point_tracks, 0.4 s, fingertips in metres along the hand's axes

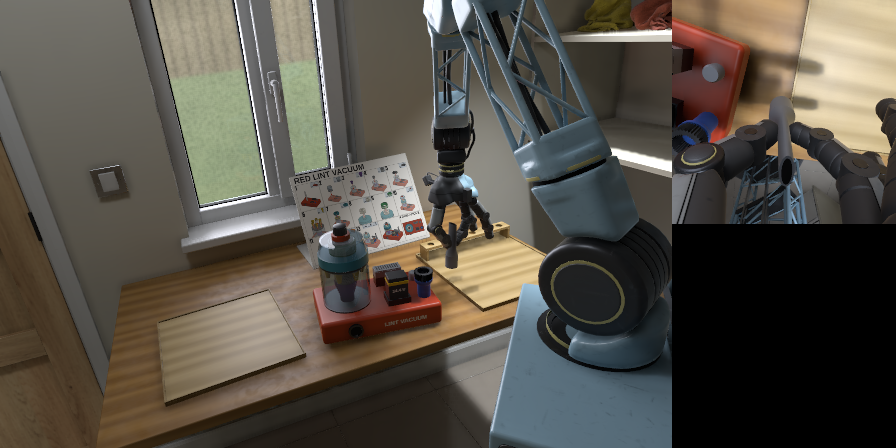R 298 38 1177, 11 91 41, 89 -27 36, 6, tips 0 -16 175, 30 95 176, 0 13 178, -30 95 176. Base. Camera 699, -10 -91 -40
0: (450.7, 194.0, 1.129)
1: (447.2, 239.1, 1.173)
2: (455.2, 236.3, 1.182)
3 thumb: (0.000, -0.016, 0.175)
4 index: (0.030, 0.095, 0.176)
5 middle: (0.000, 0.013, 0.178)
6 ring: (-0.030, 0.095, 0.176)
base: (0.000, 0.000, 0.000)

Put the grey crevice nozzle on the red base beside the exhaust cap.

0: (424.8, 192.9, 1.123)
1: (423.0, 237.7, 1.170)
2: (430.4, 236.2, 1.172)
3 thumb: (0.000, -0.007, 0.172)
5 middle: (0.000, -0.002, 0.172)
6 ring: (-0.030, 0.096, 0.176)
